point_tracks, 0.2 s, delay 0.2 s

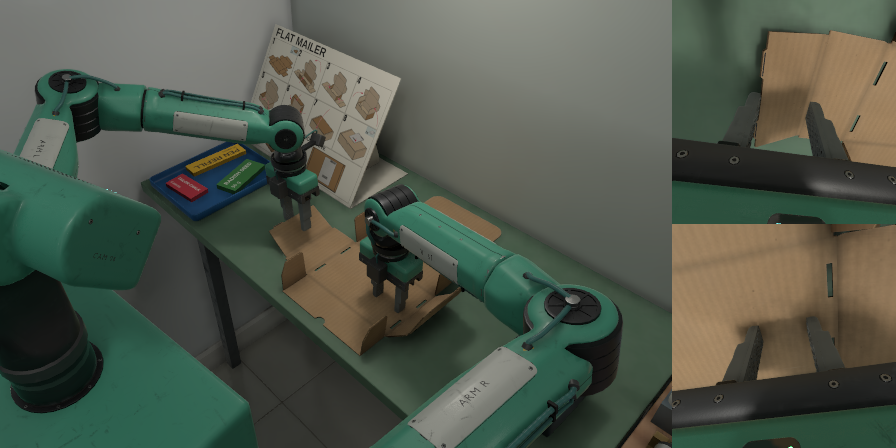R 98 136 1088, 3 76 65, 68 46 -57, 44. L -81 -11 1218, 7 80 60, 68 40 -61, 46. Base. Camera 826, -3 -76 -65
0: (389.9, 249.2, 1.010)
1: (375.5, 287.2, 1.106)
2: (400.9, 305.6, 1.070)
10: (289.4, 168.3, 1.146)
11: (306.4, 224.0, 1.197)
12: (286.1, 211.4, 1.238)
base: (0.000, 0.000, 0.000)

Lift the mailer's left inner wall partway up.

0: (390.0, 254.7, 1.017)
1: (375.3, 291.7, 1.114)
2: (400.4, 310.3, 1.078)
10: (294.5, 165.8, 1.128)
11: (311.8, 222.7, 1.178)
12: (291.7, 210.8, 1.218)
base: (0.000, 0.000, -0.001)
